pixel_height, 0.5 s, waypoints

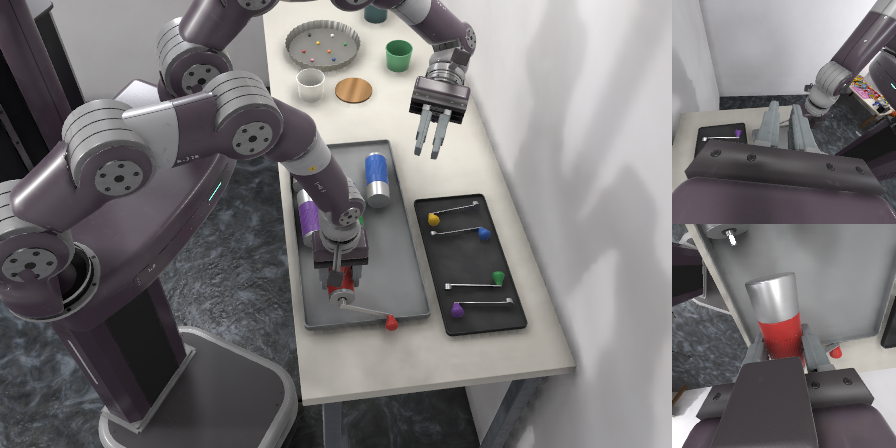R 8 1022 673, 0 100 0, 100 0 9, 47. L 156 795 788, -27 28 -92, -96 -7 26, 17. Base. Camera 1092, 0 79 62, 100 0 0

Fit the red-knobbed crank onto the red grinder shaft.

R330290028500500500490 L426146298500500500500 B500500500
